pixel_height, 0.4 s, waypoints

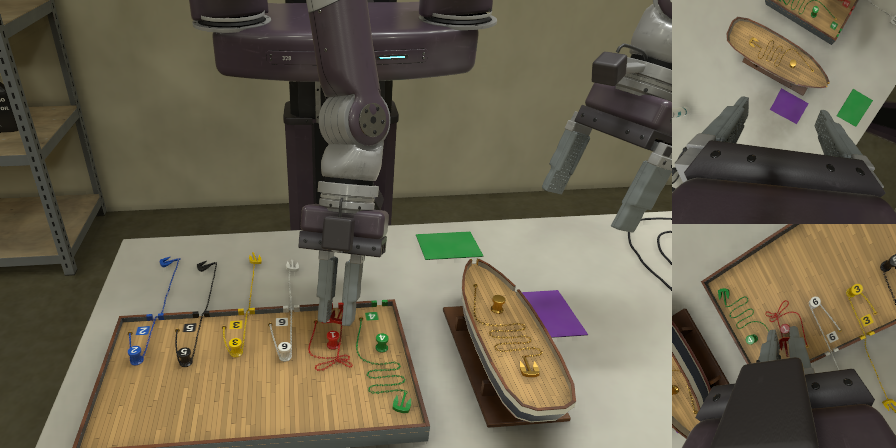R -1 438 513, -9 89 -44, -97 1 22, 18. L 283 312 556, -32 93 -20, -40 5 91, 94. Camera 493, 0 52 85, 100 0 0

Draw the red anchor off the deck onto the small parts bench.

R331271037506478500494 L587199182500500500500
